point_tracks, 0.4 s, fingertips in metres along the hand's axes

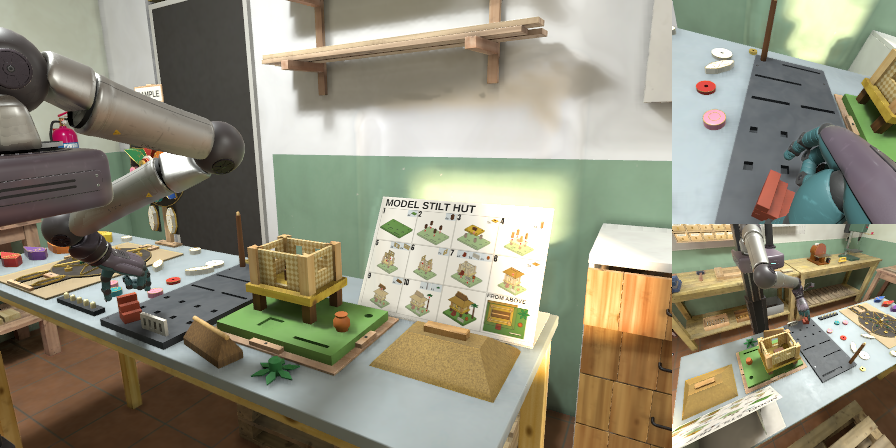R -489 158 1092, -17 86 48, 80 -17 58, 48, tips 15 5 125, 15 92 126, 6 44 75, -10 40 66, -21 39 60. Base. Camera 455, -4 -97 -23
0: (124.0, 247.5, 1.034)
1: (111.2, 293.9, 1.073)
2: (141.8, 286.5, 1.112)
3 thumb: (0.015, 0.005, 0.125)
4 index: (0.015, 0.092, 0.126)
5 middle: (0.006, 0.044, 0.075)
6 ring: (-0.010, 0.040, 0.066)
7 little: (-0.021, 0.039, 0.060)
base: (0.000, 0.000, 0.000)

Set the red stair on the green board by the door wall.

0: (126.1, 261.0, 1.041)
1: (115.3, 306.1, 1.082)
2: (141.7, 299.3, 1.116)
3 thumb: (0.015, 0.013, 0.124)
4 index: (0.015, 0.081, 0.126)
5 middle: (0.006, 0.044, 0.073)
7 little: (-0.021, 0.039, 0.059)
